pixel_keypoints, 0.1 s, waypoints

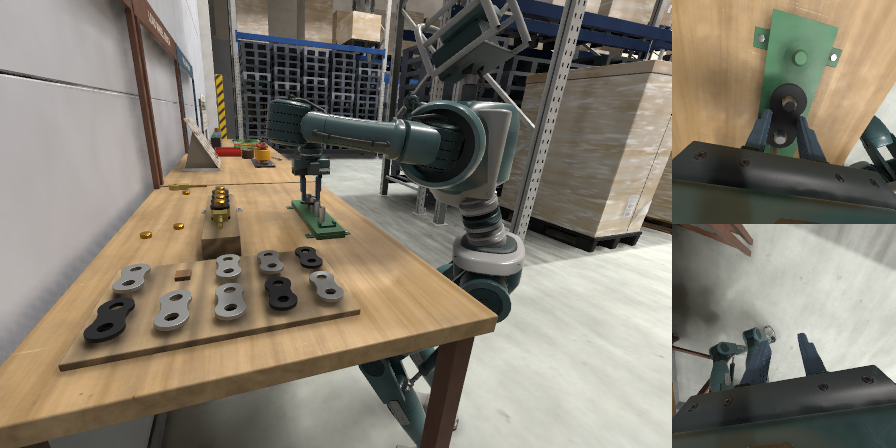R 305 -314 1347, -5 94 34, 63 -23 74, 38. L -80 -87 972, -3 94 34, 95 -9 31, 34. Base. Camera 307, 4 -94 -33

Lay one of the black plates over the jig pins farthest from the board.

R571350500564393500570392500 L474413509477468503471468514 B500500500
